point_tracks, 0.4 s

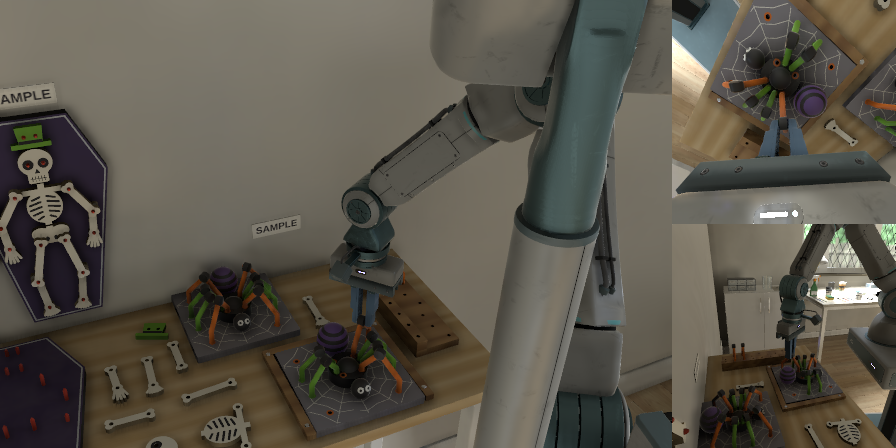R 46 155 1188, -3 85 53, -91 -24 34, 13. Base. Camera 846, 2 -85 -52
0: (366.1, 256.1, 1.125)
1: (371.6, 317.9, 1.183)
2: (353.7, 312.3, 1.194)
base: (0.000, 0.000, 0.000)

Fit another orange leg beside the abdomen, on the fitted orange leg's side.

0: (366.0, 259.9, 1.129)
1: (367.9, 320.2, 1.189)
2: (357.0, 316.8, 1.196)
